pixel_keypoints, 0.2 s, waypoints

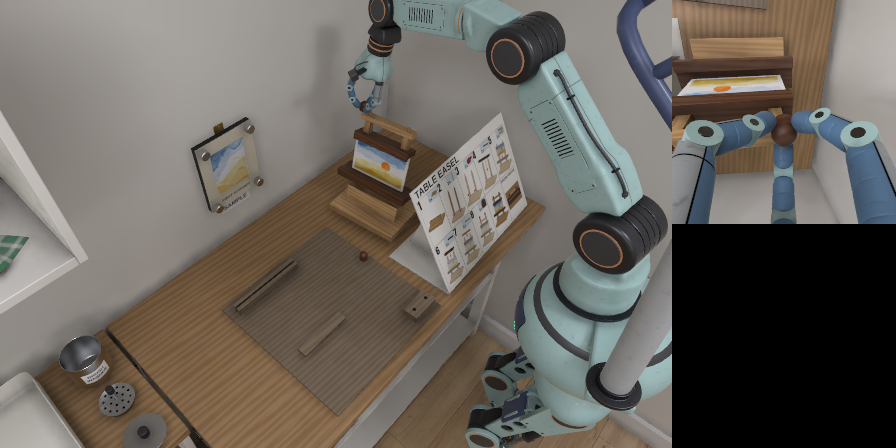R 73 -305 1293, -19 67 72, -35 -73 59, 17, tips 0 -16 146, 14 8 146, -15 8 146. Base. Camera 1862, -2 -68 -73

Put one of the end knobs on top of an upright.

R542243520535314514532307509t500507497i491495495m509495496 B500500500
